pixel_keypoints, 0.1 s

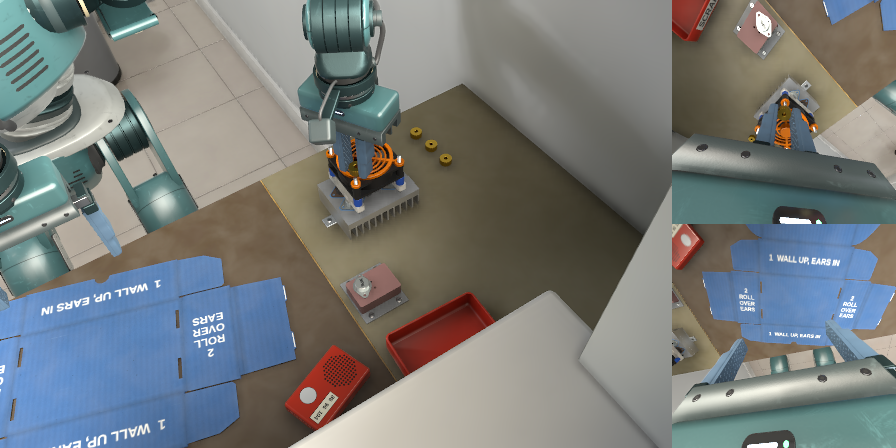R -291 47 600, 10 61 79, -87 44 -23, 110. L 25 -78 746, 11 61 78, -85 -35 39, 18. Base. Camera 1459, -10 -61 -79

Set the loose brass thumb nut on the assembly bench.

R156454500 L528280500522389496546396503 B500500500
